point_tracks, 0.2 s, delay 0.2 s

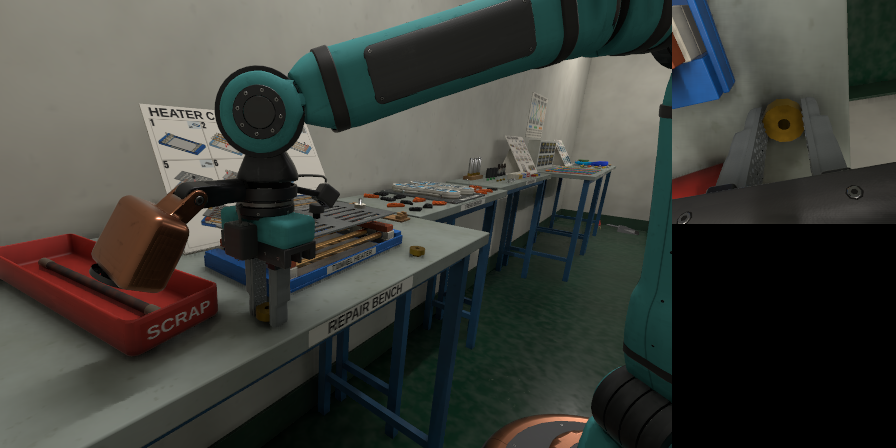R -82 103 406, -3 97 25, 78 18 -61, 27. Camera 217, 3 -97 -25
0: (264.7, 211.0, 0.376)
1: (254.9, 301.9, 0.420)
2: (280.4, 314.8, 0.391)

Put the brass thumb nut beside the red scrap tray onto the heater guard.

0: (264.1, 173.8, 0.366)
1: (260.6, 273.9, 0.402)
2: (272.1, 278.4, 0.390)
